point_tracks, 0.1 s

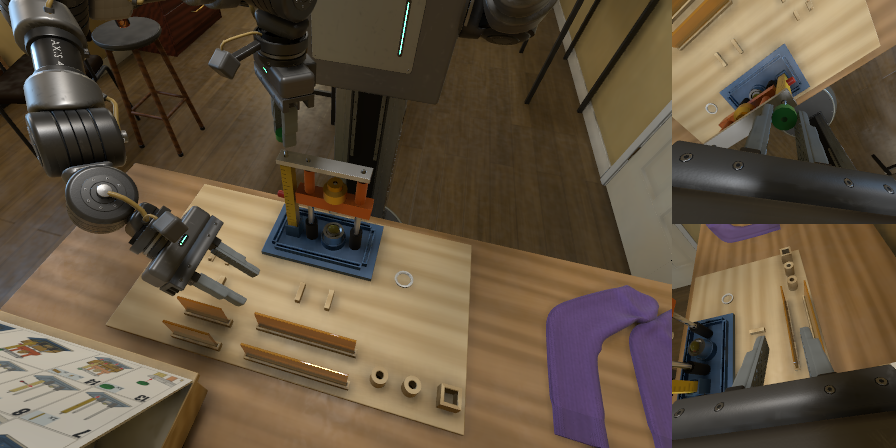R -136 89 505, 72 56 40, -26 76 -59, 38. L -82 -147 549, -8 63 77, -46 -71 53, 27. Base. Camera 1442, 2 -61 -80
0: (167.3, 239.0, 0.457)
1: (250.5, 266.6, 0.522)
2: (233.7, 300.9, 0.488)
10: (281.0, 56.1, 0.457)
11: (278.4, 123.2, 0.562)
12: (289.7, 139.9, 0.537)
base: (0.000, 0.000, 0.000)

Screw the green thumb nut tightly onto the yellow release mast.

0: (167.2, 239.3, 0.457)
1: (250.4, 266.8, 0.522)
2: (233.6, 301.1, 0.488)
10: (282.7, 74.2, 0.477)
11: (280.4, 136.5, 0.580)
12: (290.2, 151.4, 0.558)
